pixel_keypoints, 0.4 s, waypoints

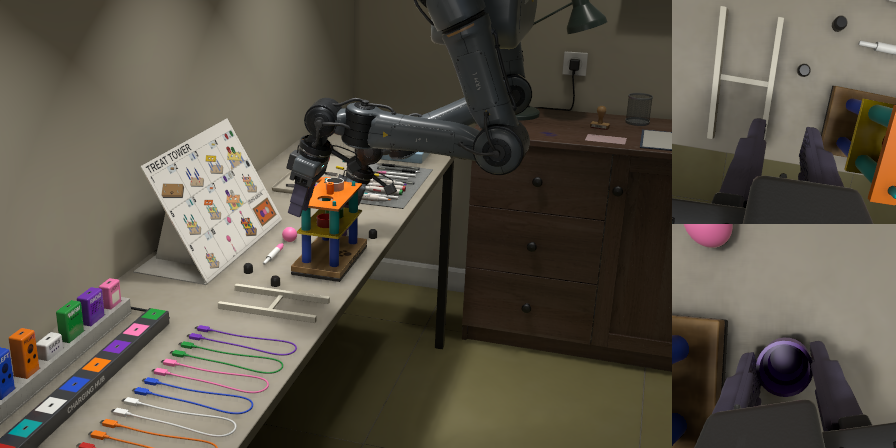R 12 -7 2390, -34 86 37, 6 -38 92, 42. L -79 -37 2010, -26 86 44, 31 -35 88, 30. Base. Camera 926, 0 -93 -37

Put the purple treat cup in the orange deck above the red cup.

R524416496507485497508473494 B500500500
